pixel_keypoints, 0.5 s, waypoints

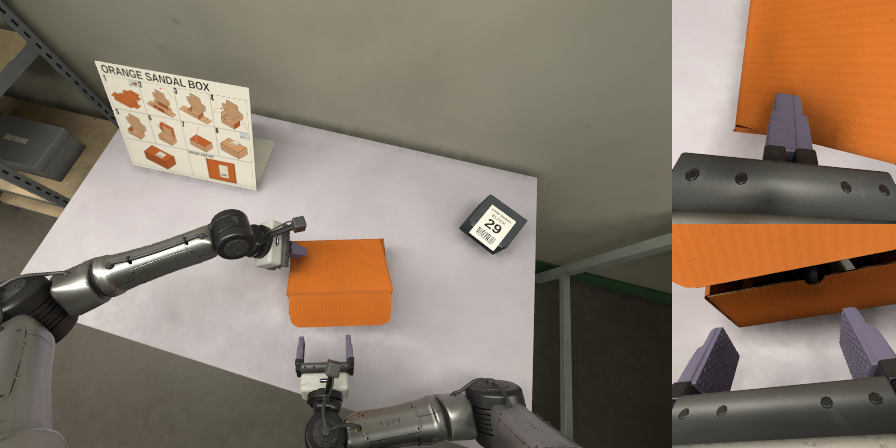R -25 272 646, -3 -65 76, 100 -3 1, 94. L -90 67 676, 62 27 73, 2 93 -37, 0. Base. Head 0 69. Camera 802, 0 -36 -93

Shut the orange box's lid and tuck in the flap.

R487771484463681487513680487 L419522502461547502461535502 B500500500 E499500
